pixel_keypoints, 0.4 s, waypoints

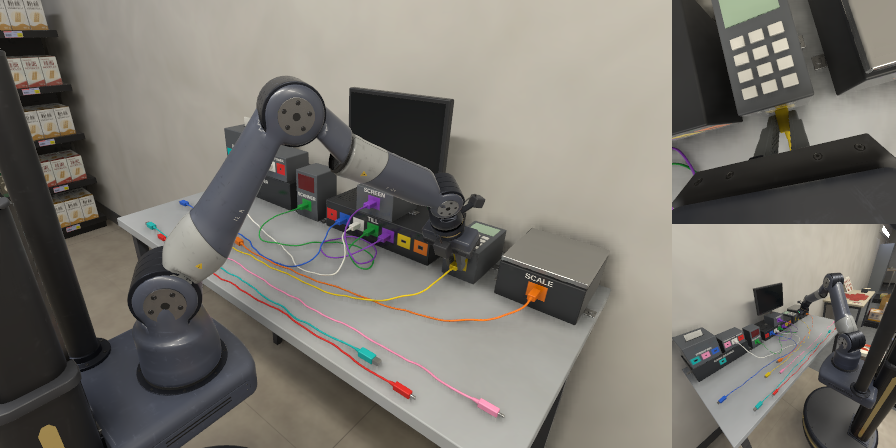R 276 89 957, 32 64 70, 74 29 -60, 17. Base. Camera 551, 0 -90 -44

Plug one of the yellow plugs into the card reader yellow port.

R611506500608549505628561495 B500500500
